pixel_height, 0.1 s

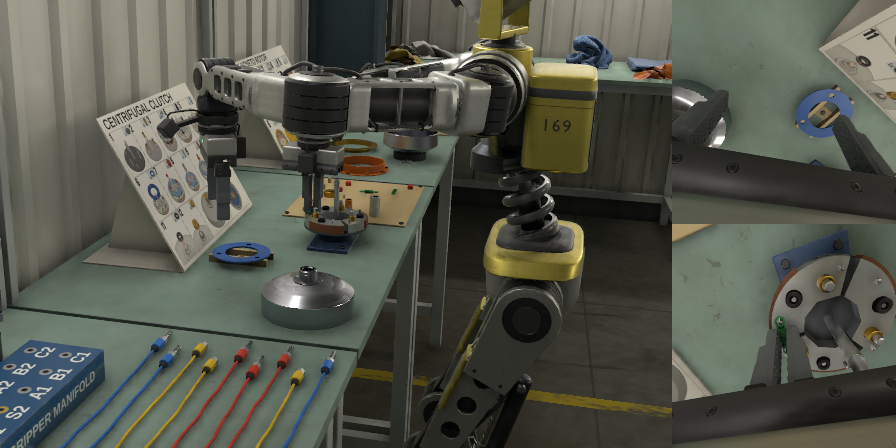R -32 500 1655, 0 100 1, 95 0 -31, 8. L -185 424 1414, 0 100 0, -25 0 97, 110. Base. Camera 560, 1 31 95, 100 -3 0

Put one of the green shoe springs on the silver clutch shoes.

R311205060500500500510 L218201135 B500500500
